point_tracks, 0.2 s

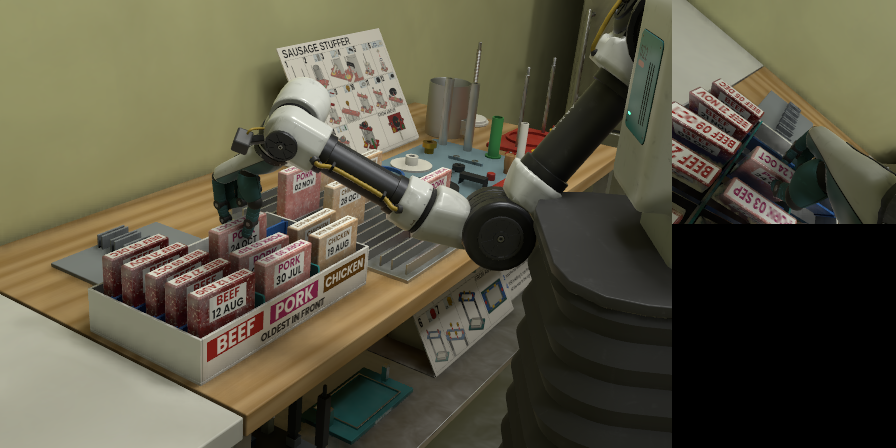R -148 4 1271, -3 93 37, -82 -24 53, 9, tips 15 30 124, 15 61 125, 6 45 62, -10 42 56, -22 42 51. Base. Camera 638, 6 -92 -39
0: (235.6, 149.1, 1.226)
1: (243.9, 228.1, 1.263)
2: (229.6, 223.5, 1.278)
3: (0.015, 0.030, 0.124)
4: (0.015, 0.061, 0.125)
5: (0.006, 0.045, 0.062)
6: (-0.010, 0.042, 0.056)
7: (-0.022, 0.042, 0.051)
base: (0.000, 0.000, 0.000)

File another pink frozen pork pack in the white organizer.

0: (235.6, 162.7, 1.234)
1: (241.4, 240.1, 1.273)
2: (231.5, 236.8, 1.284)
3: (0.016, 0.045, 0.120)
4: (0.018, 0.046, 0.120)
6: (-0.010, 0.041, 0.057)
7: (-0.021, 0.042, 0.050)
